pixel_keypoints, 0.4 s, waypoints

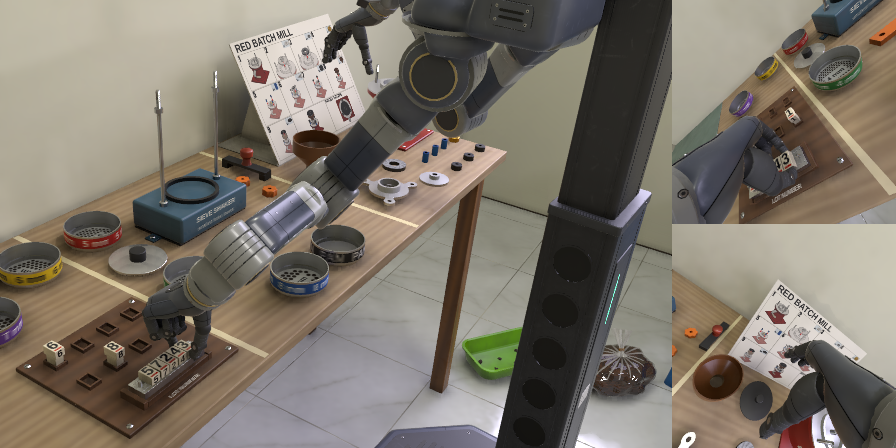R 26 -362 1676, -6 87 48, -81 -33 49, 96, tips 15 -12 123, 21 106 124, 4 106 125, -13 107 122, -28 104 102. L -225 179 1096, -7 87 48, 85 30 -43, 14, tips 15 -26 124, 15 -65 126, 7 -45 63, -10 -42 56, -22 -42 51. Base. Camera 742, 7 -87 -48

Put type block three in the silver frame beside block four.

R515179500532268500490251500 L345567495361679491334660498t500514500i500485500m499501506r500501503l500502503 B500500500
